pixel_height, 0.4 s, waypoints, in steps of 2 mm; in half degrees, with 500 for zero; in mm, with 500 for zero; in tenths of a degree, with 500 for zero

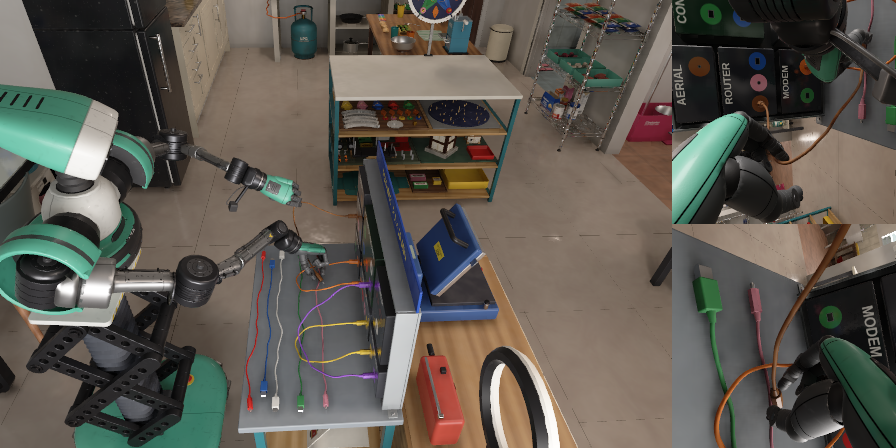R -39 1037 1039, 28 90 -33, 76 0 65, 9, tips 15 30 125, 15 65 125, 6 44 74, -10 40 66, -21 39 59. L -122 867 1193, 38 70 60, -85 0 53, 16, tips 15 -25 125, 15 -68 125, 6 -44 74, -10 -40 67, -21 -39 60. Base. Camera 1840, 1 62 78, 100 -2 0

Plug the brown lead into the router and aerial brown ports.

R317273400500500500491t500508500i501493500m500500500r500500499l500500500 L292201486500500500499t500498499i500500500m500501500r500500500l500499499 B500500500
